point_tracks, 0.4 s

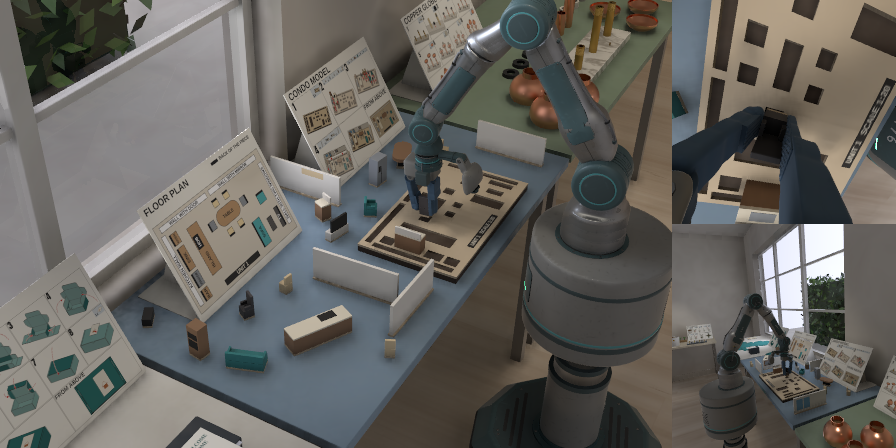R 243 -40 2465, 10 80 60, 86 23 -45, 26. Base. Camera 1463, -1 -81 -58
0: (427.7, 168.5, 2.393)
1: (421.8, 205.4, 2.476)
2: (438.1, 209.3, 2.455)
base: (0.000, 0.000, 0.000)

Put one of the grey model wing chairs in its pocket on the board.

0: (427.6, 172.9, 2.401)
1: (422.7, 209.8, 2.482)
2: (436.9, 213.3, 2.463)
